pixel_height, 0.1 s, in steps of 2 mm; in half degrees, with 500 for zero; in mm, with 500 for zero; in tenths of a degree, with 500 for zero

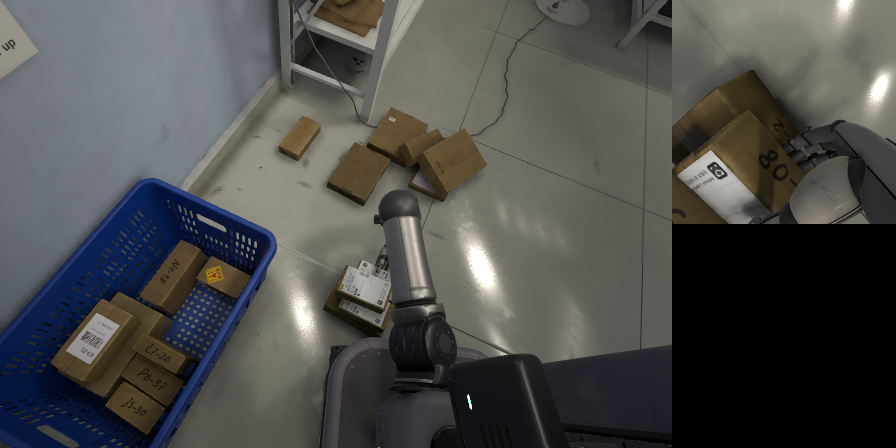R 223 1006 343, -44 8 -90, 3 100 7, 71, tips 13 -2 105, 17 82 105, 3 81 105, -11 83 103. Base. Camera 1104, 9 89 45, 100 -10 0

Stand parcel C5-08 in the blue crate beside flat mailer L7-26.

R375273049500500500498t500502500i500497500m500498500r500498500 B500500500
